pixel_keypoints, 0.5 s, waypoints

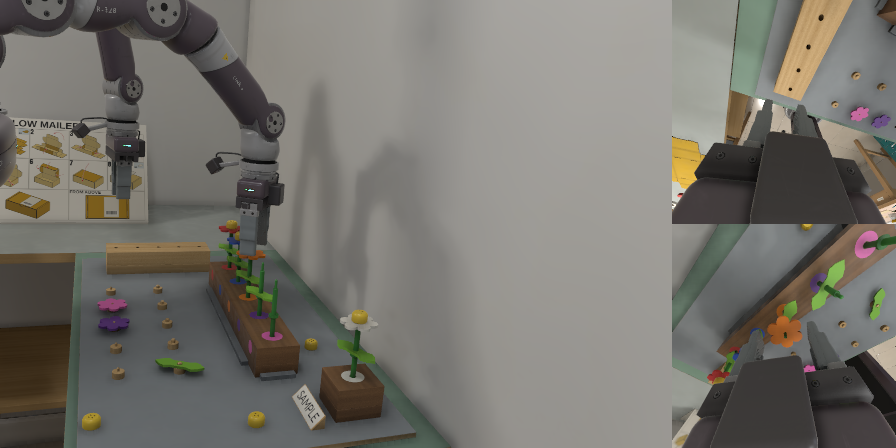R -150 35 1133, -9 96 25, -16 23 -96, 63. L -469 -71 1354, -10 97 24, 51 26 -82, 33. Base. Camera 491, 10 -96 -25

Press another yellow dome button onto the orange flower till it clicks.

R442427463442514470443537469 L287368500 B500500500
